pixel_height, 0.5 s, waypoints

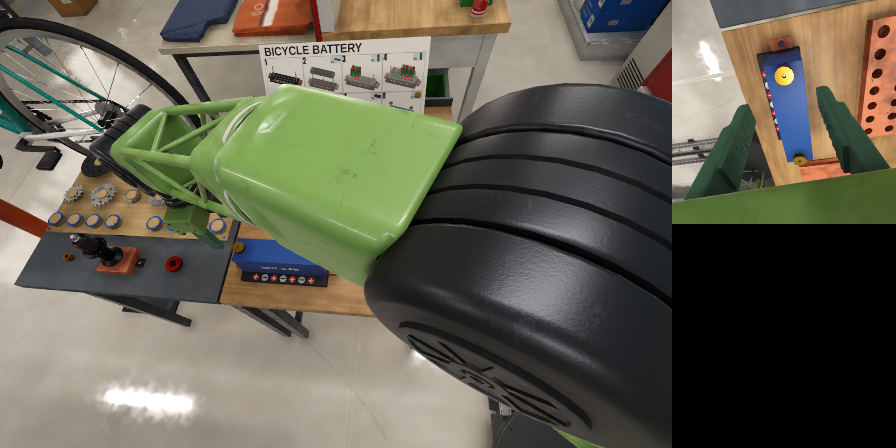R -299 538 290, 0 100 0, 3 0 100, 60. Camera 727, -11 88 47, 99 12 0

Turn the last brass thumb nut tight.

done
